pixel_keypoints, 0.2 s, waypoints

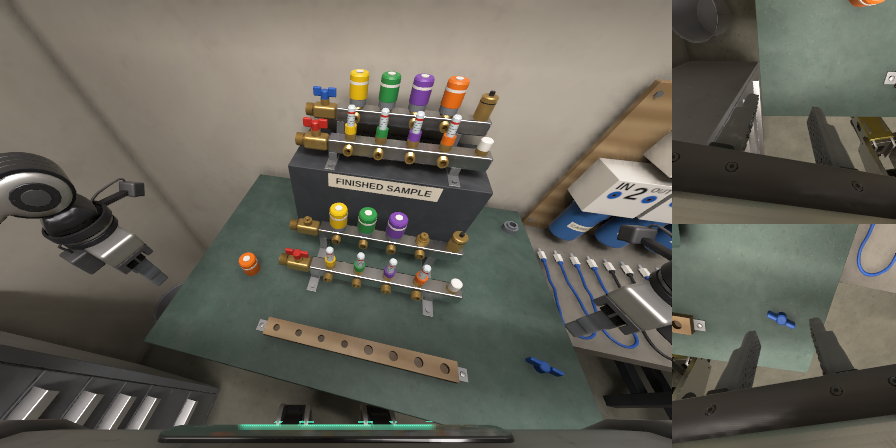R 415 162 361, 0 64 77, 98 -14 12, 51. L -353 89 418, 0 64 77, 91 32 -27, 51. Base. Head 0 50. Camera 1331, 0 -64 -77

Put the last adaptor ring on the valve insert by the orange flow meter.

R843606498737656498773643498 L259511500325580500299559500 B500500514 E500499
